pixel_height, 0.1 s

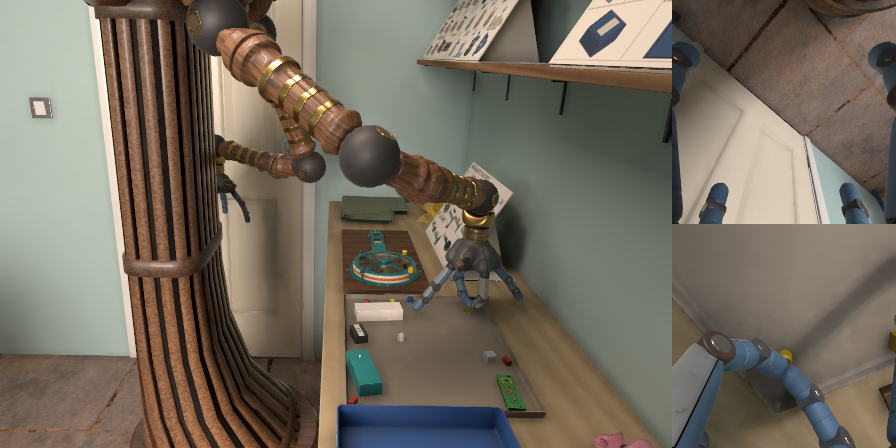R 346 591 1164, 0 100 -1, -24 1 97, 0, tips 0 -9 163, 139 0 164, 0 9 163, -141 0 162. L -440 610 1897, 0 100 0, -1 0 -100, 195, tips 0 110 179, 110 0 179, 0 -110 179, -110 0 179. Base. Camera 611, 1 31 95, 100 -2 0

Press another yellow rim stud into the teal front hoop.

R468301029500506500516t500489500i508500493m500511500r495500496 L218217001 B500500500
